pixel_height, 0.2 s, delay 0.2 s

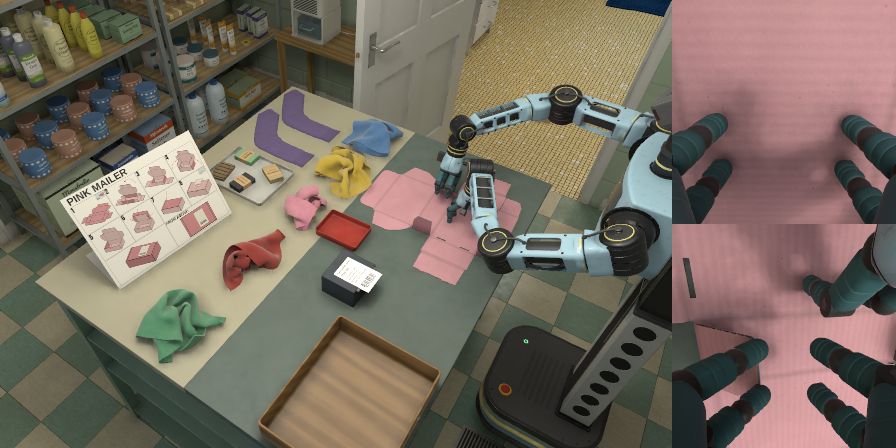R 371 1167 1259, -11 98 -18, -50 -21 -84, 27, tips 19 -18 129, 19 25 131, -19 25 131, -19 -18 130. L 430 1216 1158, 0 100 0, -85 0 52, 76, tips 18 46 131, 19 -46 131, -19 -47 131, -19 46 131. Base. Camera 1233, 1 73 69, 100 -1 0

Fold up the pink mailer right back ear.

R442196030487500507509t499490502i500500500m500500500r500489502 L464223007500500500502t500501500i500499501m500501500r500501501 B500500500
